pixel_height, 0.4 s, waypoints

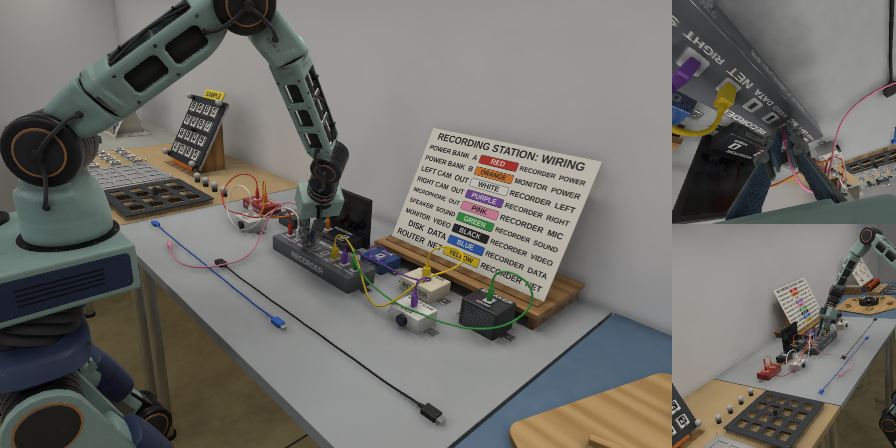R -54 466 1083, -17 82 55, -95 1 -31, 9. Base. Camera 533, 1 37 93, 100 -3 0

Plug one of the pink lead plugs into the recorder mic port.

R308235068501500500515 B500500500
